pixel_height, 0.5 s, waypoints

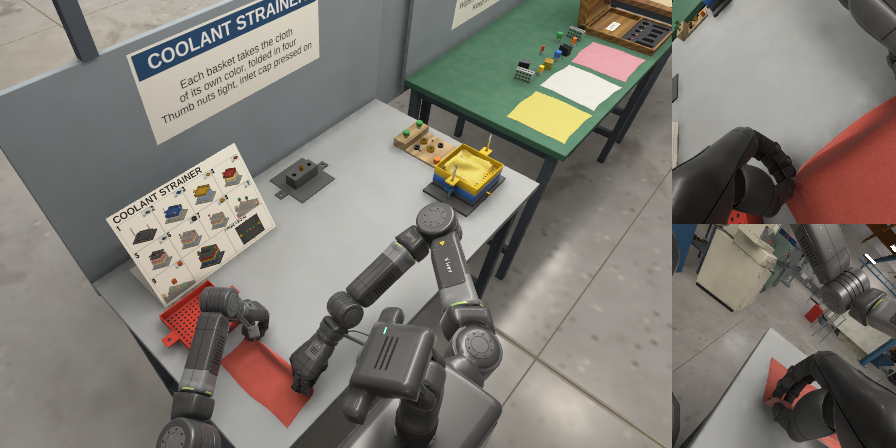R -68 1165 489, -17 97 -19, -66 -26 -71, 0, tips 17 42 122, 24 57 124, 6 57 124, -10 43 56, -22 42 51. L -219 1165 625, -17 97 -19, -66 -25 -71, 0, tips 16 -43 122, 24 -56 124, 6 -55 124, -10 -43 56, -22 -42 51. Base. Camera 1188, 0 75 66, 100 0 0

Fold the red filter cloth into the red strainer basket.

R308385025500500500506t499491501i500508500m500508500r500497503l500499503 L253335024500500500504t499509502i500492501m500491501r501503503l501502503 B500500500
